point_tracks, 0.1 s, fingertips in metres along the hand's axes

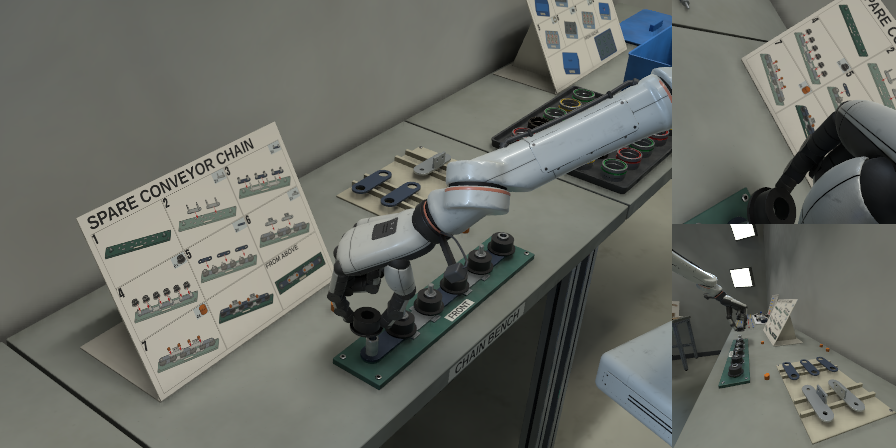R 48 139 1395, -3 75 67, -99 -14 10, 20, tips 21 38 176, 22 94 178, 9 64 89, -15 61 79, -31 59 72. Base. Camera 968, 3 -84 -54
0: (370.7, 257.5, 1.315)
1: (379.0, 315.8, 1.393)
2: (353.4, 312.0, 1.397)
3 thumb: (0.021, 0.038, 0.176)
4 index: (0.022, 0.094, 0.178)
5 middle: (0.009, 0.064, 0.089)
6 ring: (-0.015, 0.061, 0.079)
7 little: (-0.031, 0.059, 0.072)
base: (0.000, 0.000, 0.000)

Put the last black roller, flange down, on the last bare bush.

0: (375.3, 265.1, 1.324)
1: (380.1, 321.6, 1.403)
2: (364.4, 319.0, 1.406)
3 thumb: (0.024, 0.061, 0.170)
4 index: (0.025, 0.071, 0.171)
5 middle: (0.009, 0.063, 0.090)
7 little: (-0.030, 0.059, 0.073)
